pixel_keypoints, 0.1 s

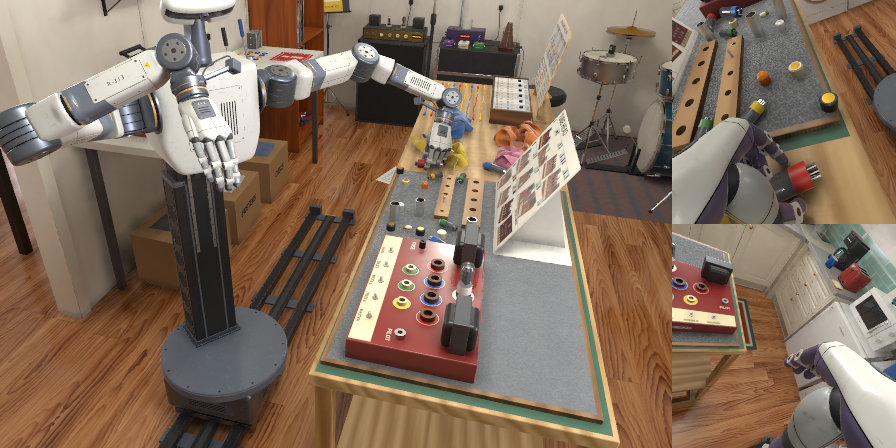R -224 -103 1044, -2 86 51, 58 43 -70, 96, tips 15 -12 123, 21 106 124, 4 106 125, -13 107 122, -28 104 102. L 307 -212 1856, -27 75 61, 3 -62 78, 25, tips 16 -19 124, 15 -74 126, 7 -44 74, -10 -40 66, -21 -40 59. Base. Camera 788, 2 -86 -51

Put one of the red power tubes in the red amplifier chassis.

R378329500 L602362500587402498589411502t499496501i500506500m500500500r500500500l500500500 B500500500
